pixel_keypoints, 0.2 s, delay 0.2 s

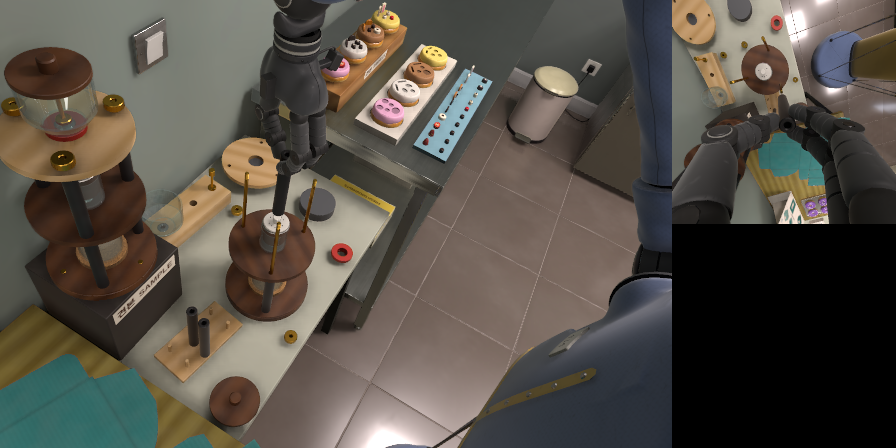R -77 -107 787, -15 64 75, 63 65 -42, 8, tips 0 -16 176, 15 15 178, -15 14 178. Camera 1816, 18 -61 -77

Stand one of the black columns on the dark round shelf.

R457305520447396515455407519t500507497i500494497m500495498
